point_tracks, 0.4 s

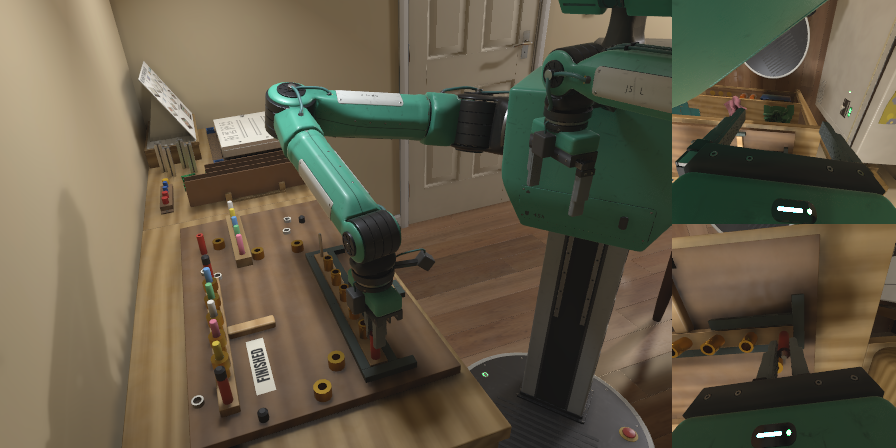R 71 200 828, 7 87 49, 39 43 -81, 17. L 378 -54 808, 8 86 50, 22 48 -85, 110. Base. Camera 678, -8 -86 -50
0: (372.5, 280.9, 0.769)
1: (370.0, 328.9, 0.843)
2: (379.7, 341.9, 0.813)
10: (564.1, 125.2, 0.748)
11: (577.2, 208.9, 0.753)
12: (531.1, 177.1, 0.864)
base: (0.000, 0.000, 0.000)

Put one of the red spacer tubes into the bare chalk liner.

0: (373.0, 280.9, 0.769)
1: (369.2, 327.1, 0.847)
2: (381.5, 343.6, 0.809)
10: (563.9, 125.2, 0.748)
11: (576.9, 208.9, 0.753)
12: (530.9, 177.2, 0.864)
